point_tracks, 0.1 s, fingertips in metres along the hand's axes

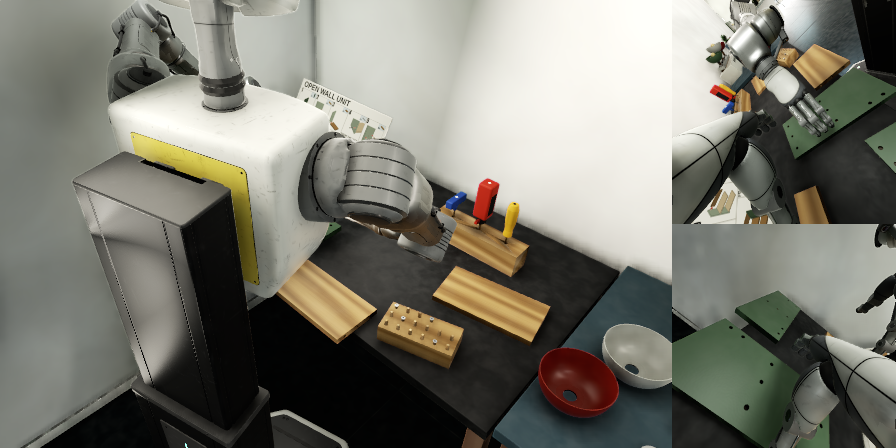R -114 8 1513, -1 79 61, -74 -42 52, 104, tips 6 -37 116, 25 138 116, 7 139 117, -11 139 112. L -172 -174 1577, 2 67 75, -78 -46 43, 104, tips 6 37 116, 25 -138 116, 6 -139 116, -11 -139 112. Base. Camera 1736, 0 -79 -61
0: (293.9, 191.5, 1.439)
1: (310.9, 235.1, 1.481)
2: (280.6, 217.1, 1.545)
3 thumb: (0.006, -0.037, 0.116)
4 index: (0.025, 0.138, 0.116)
5 middle: (0.007, 0.139, 0.117)
6 ring: (-0.011, 0.139, 0.112)
10: (273.3, 133.4, 1.487)
11: (263.0, 156.8, 1.603)
12: (293.1, 173.6, 1.550)
13 thumb: (0.006, 0.037, 0.116)
14 index: (0.025, -0.138, 0.116)
15 middle: (0.006, -0.139, 0.116)
16 ring: (-0.011, -0.139, 0.112)
base: (0.000, 0.000, 0.000)

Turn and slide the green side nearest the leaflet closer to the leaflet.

0: (293.4, 190.6, 1.443)
1: (309.4, 234.2, 1.485)
2: (280.4, 215.2, 1.551)
3 thumb: (0.006, -0.038, 0.116)
10: (273.4, 133.5, 1.487)
11: (263.0, 156.8, 1.603)
12: (293.1, 173.6, 1.550)
16 ring: (-0.011, -0.140, 0.112)
